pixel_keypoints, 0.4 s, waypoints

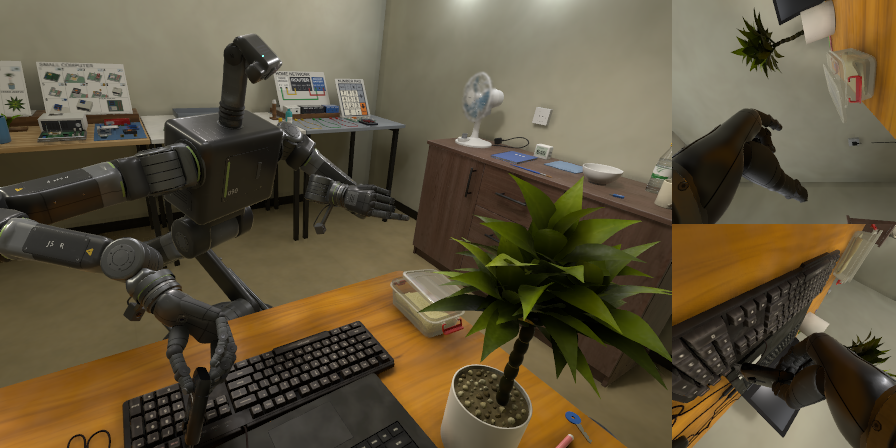R -194 227 518, 26 70 -66, 84 17 51, 12, tips 16 32 124, 21 59 126, 4 60 125, -12 61 121, -27 56 110. L 153 -21 912, 96 25 17, -15 -9 98, 66, tips 15 8 124, 16 -102 125, 6 -43 74, -10 -40 66, -21 -39 60. Base. Camera 535, 6 -90 -43

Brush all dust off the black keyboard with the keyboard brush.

R396619544395721557408720544t503527489i499481492m500492496r500497499 L515468500555485500565488500t500500501i500500500m500500500l500501499 B500500500
